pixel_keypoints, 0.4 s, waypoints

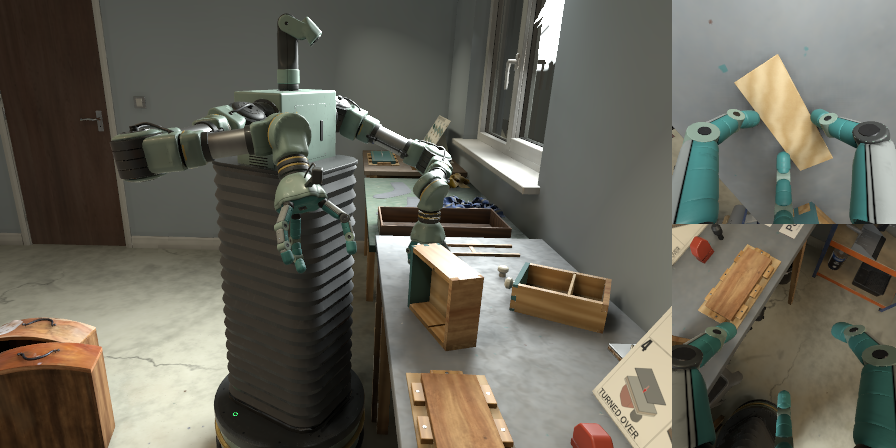R -39 56 809, 23 94 -24, -97 25 5, 117, tips 0 -67 147, 58 33 147, -58 34 147. L 253 133 1311, 0 95 31, 99 -5 14, 64, tips 0 42 146, 34 -20 146, -32 -20 146. Base. Camera 1365, 1 -95 -31

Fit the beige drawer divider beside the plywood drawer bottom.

R462452500516531500438561500t500500500i500500500m499501499 L571515480580573483558578478t500495499i498501500m502502500 B500500500
